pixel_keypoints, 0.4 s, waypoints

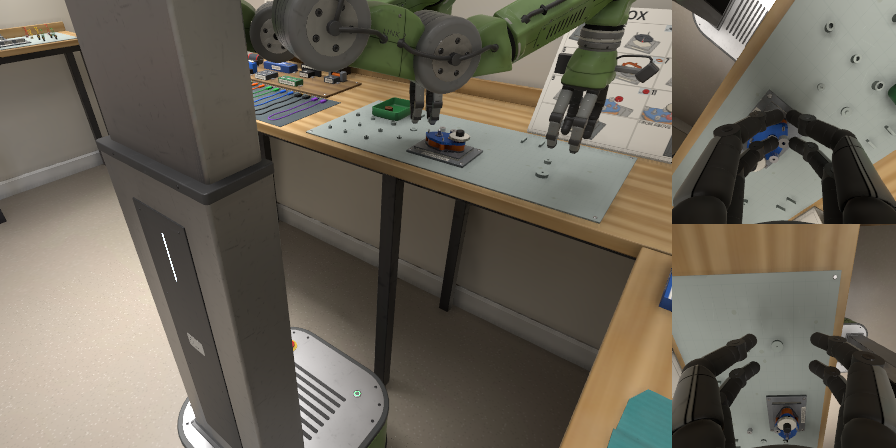R 420 -157 755, 2 83 56, -65 43 -62, 59, tips 18 -38 146, 18 38 146, -18 38 146, -18 -38 147. L 191 -236 922, 3 83 56, 1 -56 83, 2, tips 18 9 145, 18 -9 145, -18 -13 147, -18 14 147. Base. Camera 1246, -2 -83 -55

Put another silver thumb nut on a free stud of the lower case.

R753264500738357502725379498t500501500i500500500m500501500r500499500 L589264508583345510585351504t500500500i500500500m500506498r500494498
